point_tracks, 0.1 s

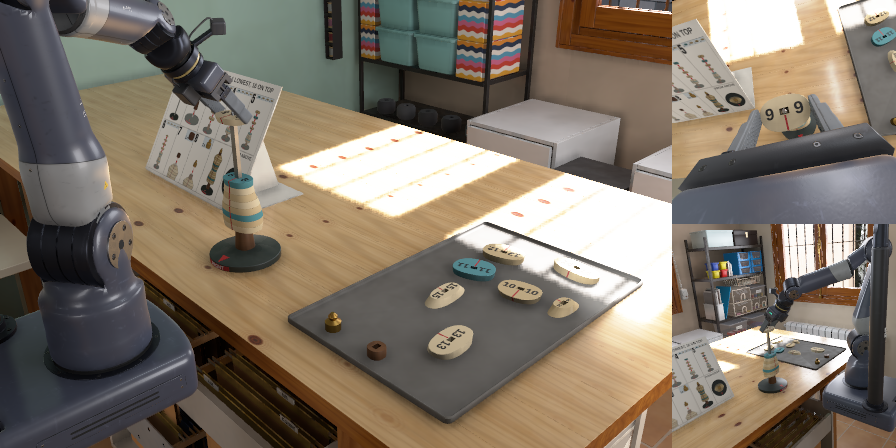R -188 -201 1266, 47 49 74, 72 27 -64, 69. Base. Camera 647, -3 -90 -43
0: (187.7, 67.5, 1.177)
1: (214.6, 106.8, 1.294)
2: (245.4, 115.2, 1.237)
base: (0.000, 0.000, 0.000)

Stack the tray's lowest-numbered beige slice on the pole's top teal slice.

0: (188.3, 68.7, 1.178)
1: (216.0, 108.2, 1.293)
2: (244.9, 116.1, 1.240)
